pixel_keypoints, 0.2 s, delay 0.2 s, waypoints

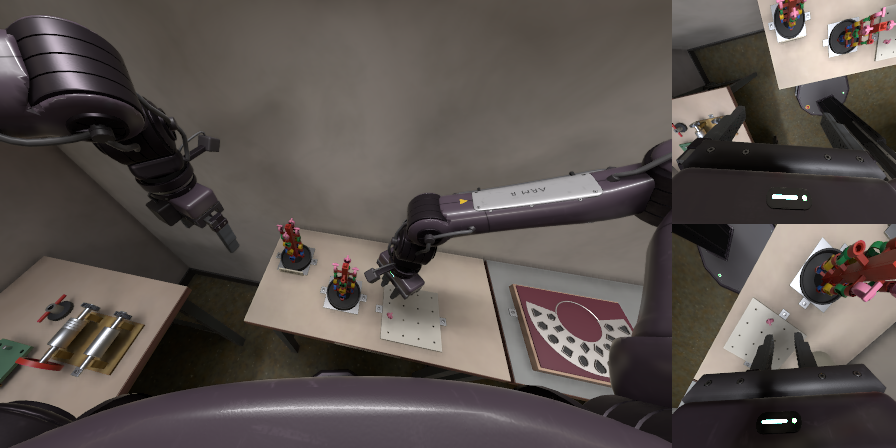R 146 176 609, -5 64 77, -50 -69 53, 29. L -246 17 436, 0 62 78, 87 38 -30, 110. Base. Camera 756, 0 -62 -78

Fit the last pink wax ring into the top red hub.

R565605593561637585549618579 L339442500 B500500500
